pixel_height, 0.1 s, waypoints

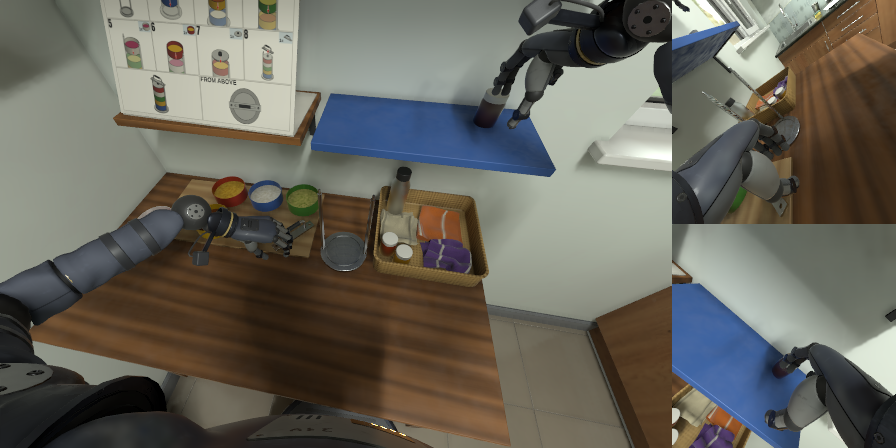R 294 225 437, 1 98 19, 6 -19 98, 65, tips 15 6 124, 24 87 126, 7 87 125, -10 40 66, -22 39 59. L -159 585 359, 18 98 3, -97 18 -16, 40, tips 15 -20 125, 21 -75 125, 4 -75 125, -13 -75 122, -28 -77 109. Base. Head 8 52. Camera 698, 0 79 62, 100 0 0

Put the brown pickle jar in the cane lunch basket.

R505088471495501500499t500500500i500499500m500499500r500500499l500500500 L274253112500500500499t500500500i500500500m500500500r500500500l500500500 B500500500 E501500
